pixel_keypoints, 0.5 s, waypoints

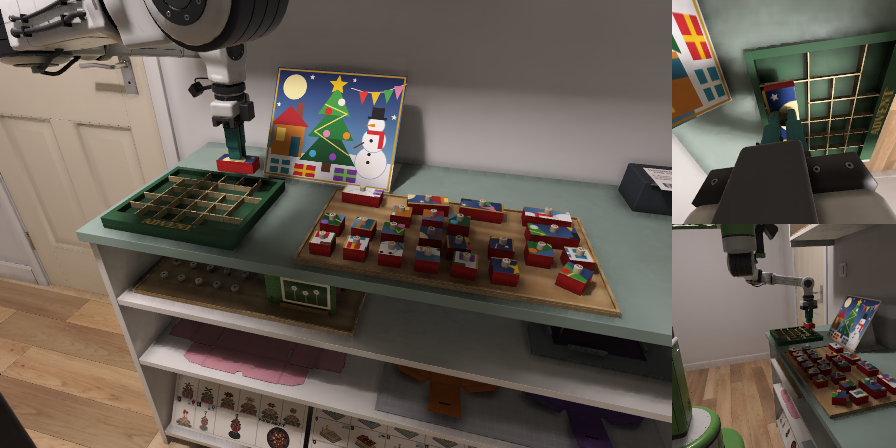R -224 -163 945, 0 85 52, -22 51 -83, 12. Base. Camera 467, 0 -85 -52

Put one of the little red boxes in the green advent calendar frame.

R340306554353380545348384557 B500500500
